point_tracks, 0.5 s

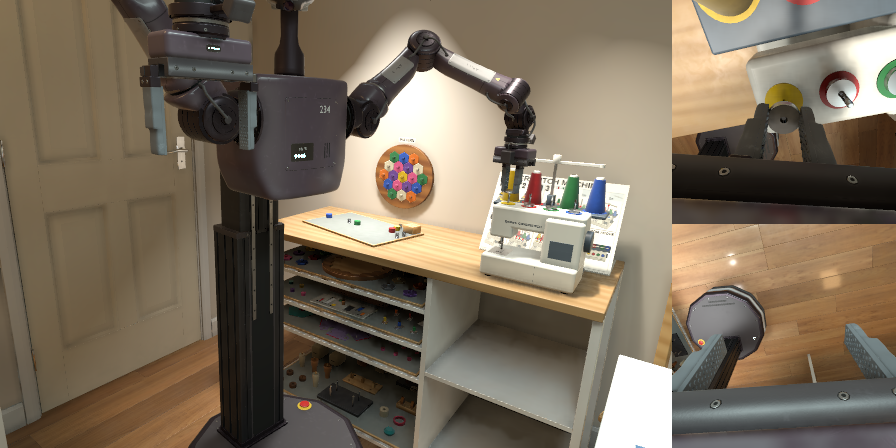R -159 -100 563, -3 97 25, -69 16 -71, 110. L 519 -106 1371, -3 97 26, 59 22 -77, 27. Base. Camera 1251, 3 -97 -25
0: (200.7, 36.1, 0.532)
1: (248.6, 139.2, 0.609)
2: (153.7, 143.3, 0.517)
10: (514.5, 146.9, 1.340)
11: (516.4, 188.9, 1.353)
12: (502.4, 186.2, 1.390)
base: (0.000, 0.000, 0.000)

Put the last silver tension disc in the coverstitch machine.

0: (200.6, 36.2, 0.532)
1: (248.6, 139.2, 0.609)
2: (153.7, 143.4, 0.517)
10: (513.5, 155.9, 1.347)
11: (514.8, 197.4, 1.362)
12: (502.0, 194.8, 1.395)
